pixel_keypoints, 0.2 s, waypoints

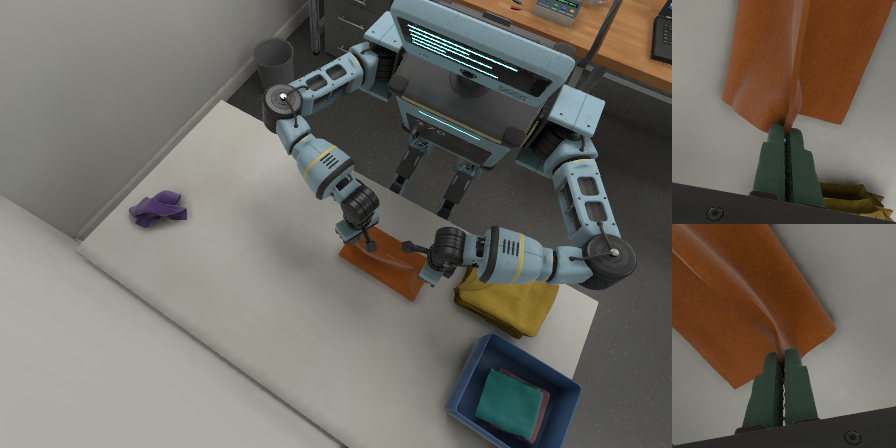R 56 39 1103, -1 41 91, -83 51 -24, 4. L 254 136 1049, 0 41 91, 55 -76 34, 2. Base. Camera 1898, 1 -41 -91

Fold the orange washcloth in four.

R526486522525511519521515521 L605542530595560526593566528 B500500500
